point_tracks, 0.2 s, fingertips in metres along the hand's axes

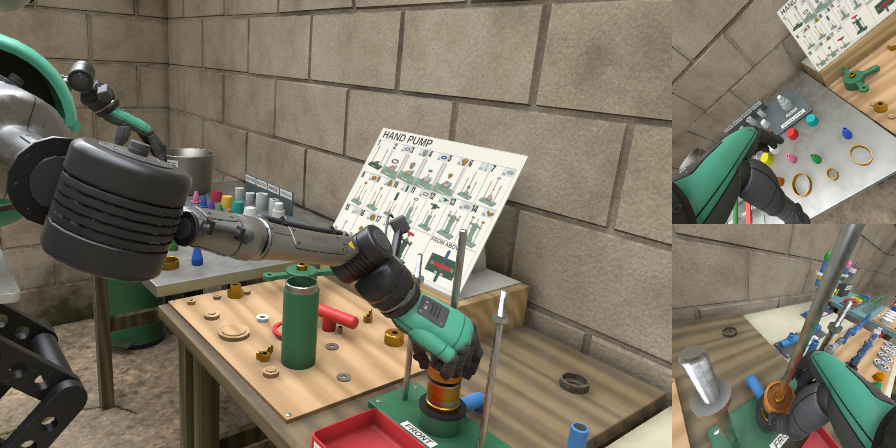R 154 198 796, 12 79 60, 92 14 -37, 28, tips 14 17 124, 15 75 126, 6 45 65, -10 42 58, -22 42 52. L -455 -133 1308, -6 96 27, -81 11 -58, 96, tips 15 12 123, 21 -106 124, 4 -106 125, -12 -107 122, -28 -104 102. Camera 501, 6 -96 -27
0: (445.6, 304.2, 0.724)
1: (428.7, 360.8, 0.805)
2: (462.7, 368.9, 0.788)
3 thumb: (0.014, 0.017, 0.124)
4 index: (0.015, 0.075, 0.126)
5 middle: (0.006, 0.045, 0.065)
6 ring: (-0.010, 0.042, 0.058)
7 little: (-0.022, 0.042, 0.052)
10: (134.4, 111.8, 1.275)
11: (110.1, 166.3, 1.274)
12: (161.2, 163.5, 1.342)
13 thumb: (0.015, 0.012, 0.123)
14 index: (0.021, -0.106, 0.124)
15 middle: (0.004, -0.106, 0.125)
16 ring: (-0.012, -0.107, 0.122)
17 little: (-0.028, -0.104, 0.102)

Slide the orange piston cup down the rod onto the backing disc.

0: (444.5, 308.2, 0.725)
1: (433.1, 365.6, 0.804)
2: (456.3, 371.2, 0.791)
3 thumb: (0.014, 0.025, 0.123)
4 index: (0.015, 0.067, 0.125)
6 ring: (-0.011, 0.042, 0.058)
7 little: (-0.022, 0.041, 0.052)
10: (134.5, 111.8, 1.275)
11: (110.1, 166.3, 1.274)
12: (161.2, 163.5, 1.342)
